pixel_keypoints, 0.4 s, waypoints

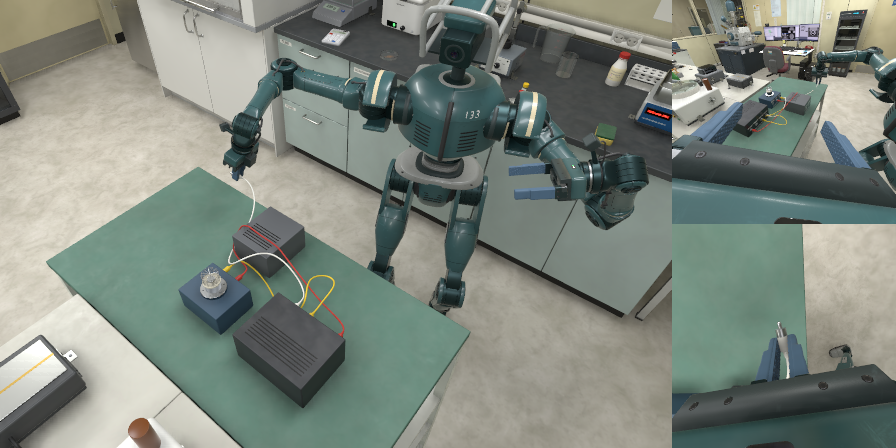R -306 -155 1476, -27 57 78, 50 -61 62, 12. L 382 -89 995, -96 5 27, 22 -48 85, 110. Base. Camera 1085, 1 -70 -71

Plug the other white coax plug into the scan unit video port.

R418380497412430490412425486 L741429500 B500500500
